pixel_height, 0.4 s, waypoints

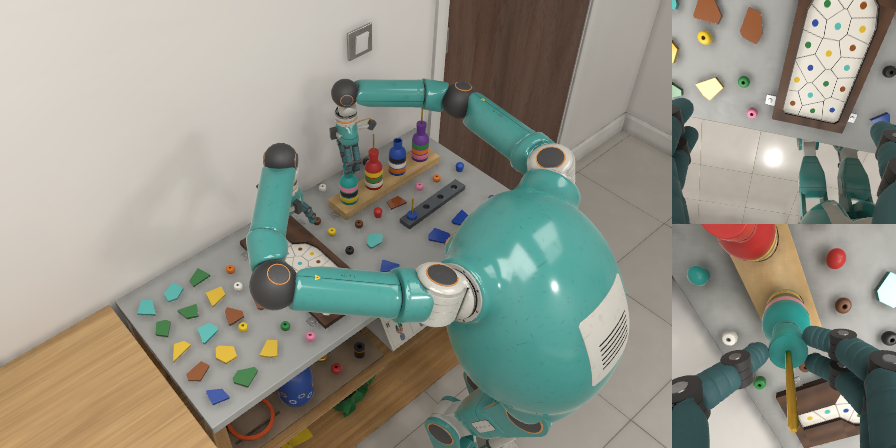R -21 1274 1481, 0 100 -1, 35 -1 -94, 25, tips 0 -20 145, 12 22 147, -12 23 147. L -156 1182 1121, 0 100 0, 65 0 76, 126, tips 0 75 145, 12 -74 147, -12 -74 147. Base. Camera 1434, -3 71 70, 100 4 0

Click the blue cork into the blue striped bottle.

R348145228500500500516t500490500i500507500m500505500 L290235252
